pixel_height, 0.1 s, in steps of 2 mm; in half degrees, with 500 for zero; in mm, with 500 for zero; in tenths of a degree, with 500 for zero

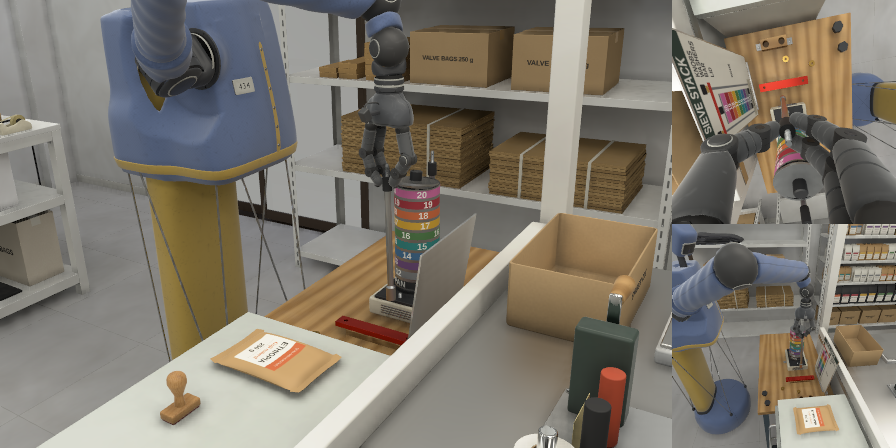R 94 429 1382, -1 100 -1, -68 0 74, 7, tips 0 -15 176, 15 16 178, -15 13 178. Base. Camera 1556, -1 36 93, 100 4 0

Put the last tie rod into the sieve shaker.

R393172564501500500493t500512495i500489496m500493497 B500500500
